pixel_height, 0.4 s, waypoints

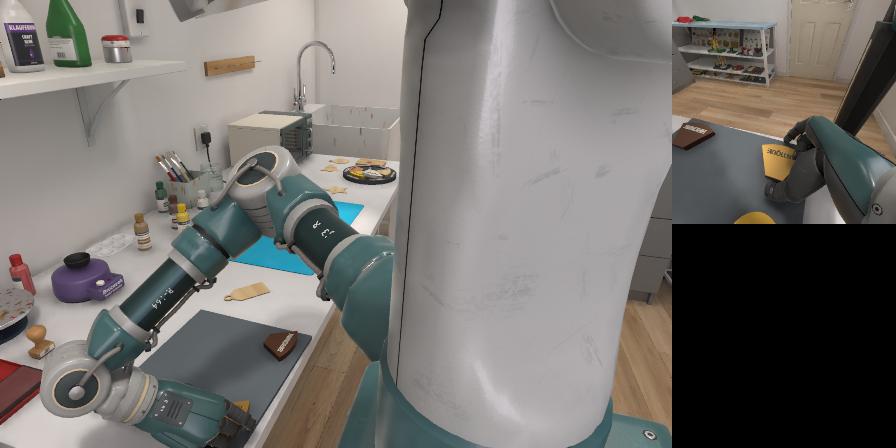R -160 530 481, 19 82 54, 94 1 -35, 45, tips 15 6 125, 15 88 125, 6 44 74, -10 40 66, -22 39 59. Base. Camera 554, 0 41 91, 100 -1 0

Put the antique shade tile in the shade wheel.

R224416023499499500483t500512500i500487500m500500500r500500500l500501500 B500500500
